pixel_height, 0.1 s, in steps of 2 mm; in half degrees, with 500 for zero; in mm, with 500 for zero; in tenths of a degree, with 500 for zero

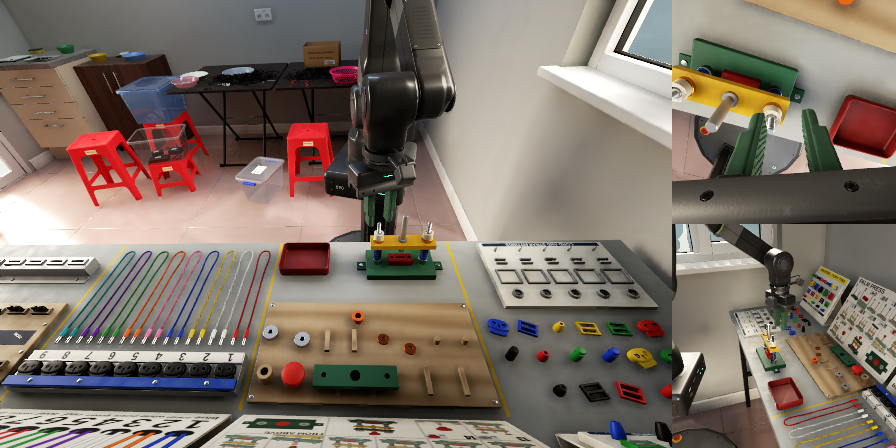R 68 375 463, 0 100 0, -94 0 -35, 29. Base. Camera 1318, -3 64 76, 100 5 0

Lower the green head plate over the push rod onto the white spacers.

R376226474500483500500 B500500500
